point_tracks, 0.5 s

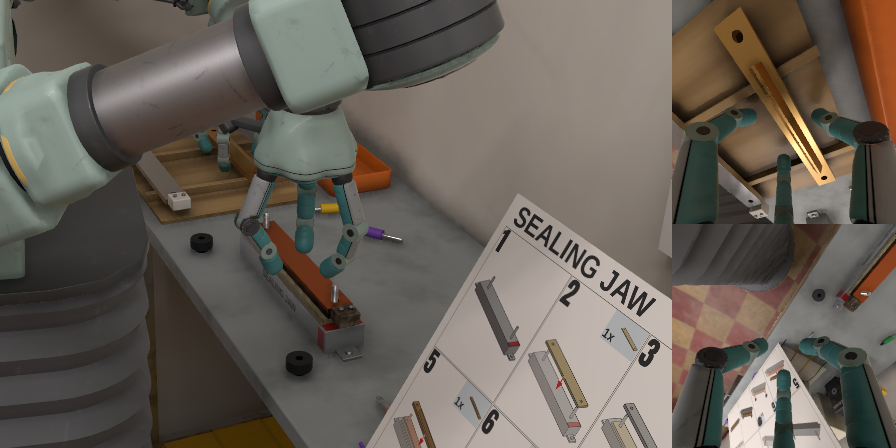R -31 28 1046, -4 89 45, 88 -18 44, 41, tips 0 -29 146, 25 14 146, -25 14 147. L -161 -110 1687, -6 90 44, 89 -15 43, 70, tips 0 43 147, 37 -22 147, -37 -22 147. Base. Camera 688, 4 -90 -44
0: (305.9, 133.2, 0.992)
1: (271.9, 259.0, 1.032)
2: (330.6, 246.5, 1.059)
3: (0.000, -0.029, 0.146)
4: (0.025, 0.014, 0.146)
5: (-0.025, 0.014, 0.147)
10: (229.5, 74.2, 1.634)
11: (255.9, 146.5, 1.706)
12: (200.2, 154.0, 1.668)
13: (0.000, 0.043, 0.147)
14: (0.037, -0.022, 0.147)
15: (-0.037, -0.022, 0.147)
base: (0.000, 0.000, 0.000)

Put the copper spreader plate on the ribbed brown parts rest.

0: (305.7, 133.1, 0.992)
1: (271.9, 259.0, 1.032)
2: (330.5, 246.6, 1.059)
5: (-0.025, 0.014, 0.146)
10: (232.6, 60.2, 1.553)
11: (261.5, 136.5, 1.625)
12: (201.6, 144.7, 1.586)
13: (0.000, 0.044, 0.147)
14: (0.038, -0.022, 0.147)
15: (-0.038, -0.022, 0.147)
